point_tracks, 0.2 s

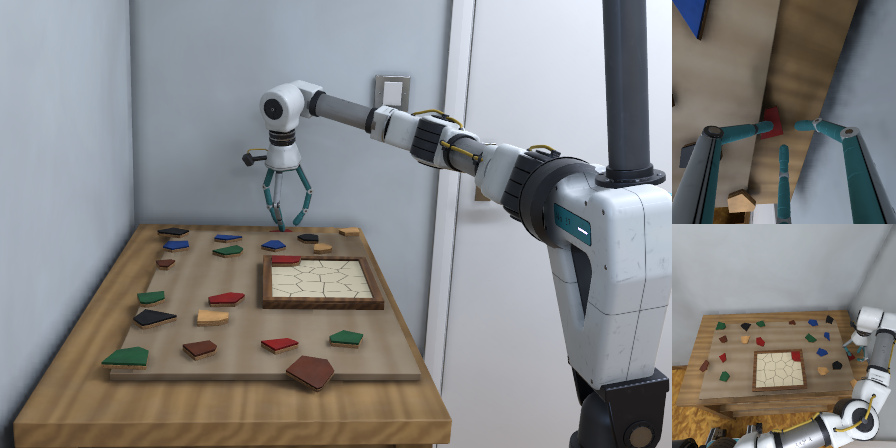R -121 -5 1783, 0 89 45, 22 -44 87, 38, tips 0 -25 199, 22 13 200, -21 12 199. Base. Camera 476, 4 -97 -25
0: (282.6, 174.7, 1.729)
1: (280.9, 226.5, 1.758)
2: (287.5, 215.9, 1.808)
3: (0.000, -0.025, 0.199)
4: (0.022, 0.013, 0.200)
5: (-0.021, 0.012, 0.199)
base: (0.000, 0.000, 0.000)

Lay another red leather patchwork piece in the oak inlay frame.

0: (282.3, 175.5, 1.733)
1: (280.5, 227.2, 1.762)
2: (287.2, 216.6, 1.812)
3: (0.000, -0.026, 0.199)
4: (0.023, 0.013, 0.199)
5: (-0.022, 0.012, 0.199)
